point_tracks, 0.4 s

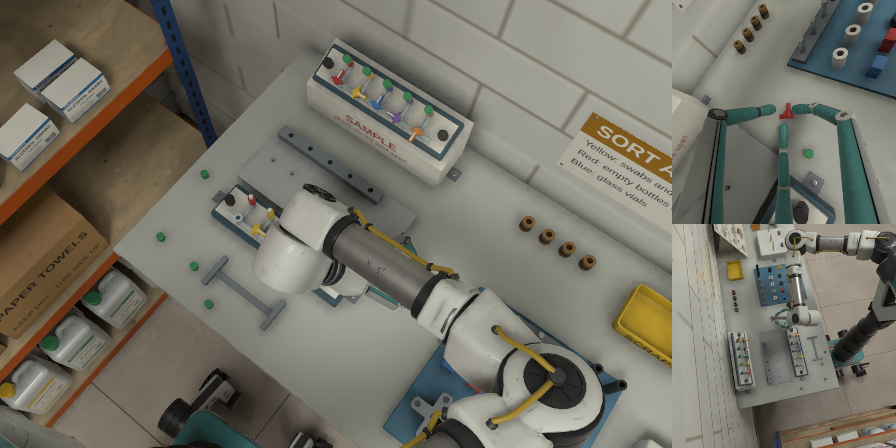R 127 87 1015, 66 14 74, -46 85 25, 28, tips 0 -21 199, 17 11 200, -18 10 199. Base. Camera 1006, 0 -38 -92
0: (366.3, 268.9, 0.926)
1: (417.8, 262.7, 1.009)
2: (403.5, 286.7, 1.021)
3: (0.000, -0.021, 0.199)
4: (0.017, 0.011, 0.200)
5: (-0.018, 0.010, 0.199)
base: (0.000, 0.000, 0.000)

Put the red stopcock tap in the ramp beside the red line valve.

0: (366.2, 269.2, 0.927)
1: (417.4, 263.8, 1.010)
2: (404.0, 286.3, 1.021)
3: (0.000, -0.021, 0.200)
5: (-0.011, 0.006, 0.197)
